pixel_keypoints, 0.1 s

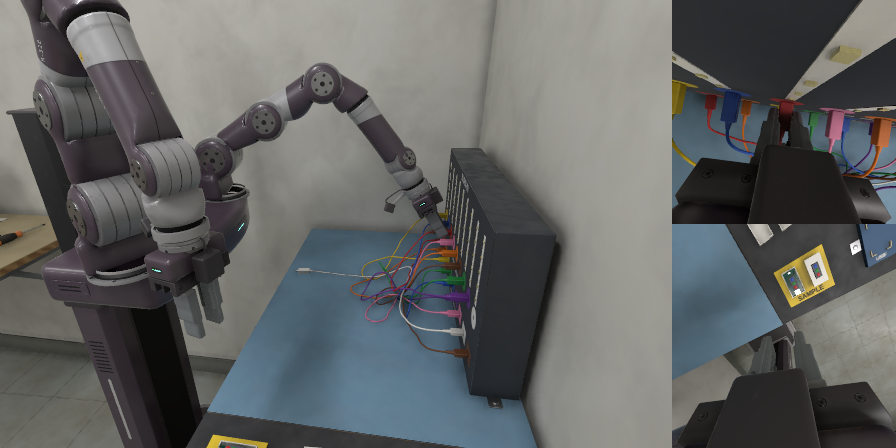R -189 139 529, 7 93 37, -46 36 -81, 26. L 287 17 1005, 54 80 25, -17 39 -90, 15. Base. Camera 562, -3 -92 -40

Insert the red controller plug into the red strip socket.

R350530500 L582454501604514496603503506 B500500500
